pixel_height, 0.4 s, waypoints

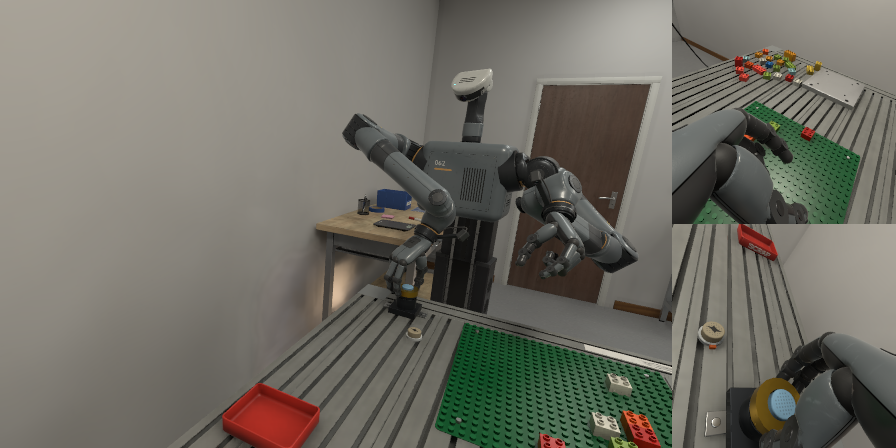R 206 361 864, 2 100 1, -89 2 -45, 48, tips 15 13 124, 26 79 125, 6 76 124, -13 40 61. L 415 223 677, -66 73 -15, -36 -14 92, 27, tips 16 -16 123, 26 -76 125, 6 -44 75, -13 -40 66. Base. Camera 426, 1 23 97, 100 -6 0

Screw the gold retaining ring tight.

R405287065501599502486t504513499i500496500m500494499r500501497 L533266202500500500501t500500500i500499501m500500500r500500500 B500500500
